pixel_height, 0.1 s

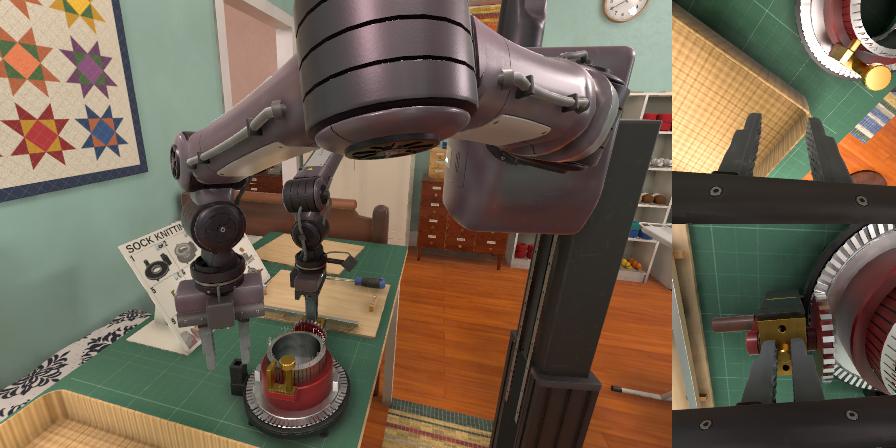R -53 447 675, 0 100 0, -16 0 -99, 11. L -157 343 414, 0 100 0, 97 0 26, 36. Base. Camera 560, 0 32 95, 100 0 0

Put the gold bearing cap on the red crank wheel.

R311315113500500500513 L228355217500500500500 B500500500
